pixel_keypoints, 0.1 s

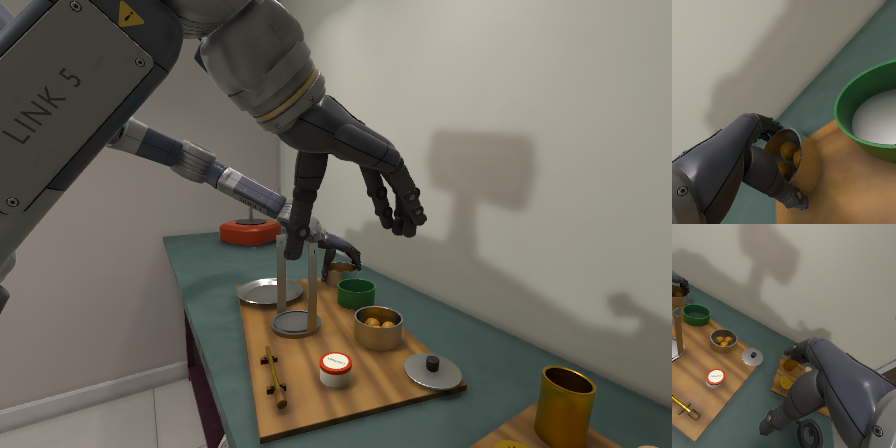R 11 9 331, 3 92 40, 86 -23 45, 96, tips 15 -12 123, 21 106 124, 4 106 125, -13 107 122, -28 104 102. L 16 142 954, 10 92 39, -90 25 -37, 96, tips 15 10 123, 21 -103 125, 4 -102 125, -12 -103 121, -28 -103 103. Base. Camera 360, 2 -98 -18

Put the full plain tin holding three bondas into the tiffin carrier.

R507328500458534500554494500 L500516500488578502520562498t500494501i499501500m500497500r500500500l500502502 B500500500
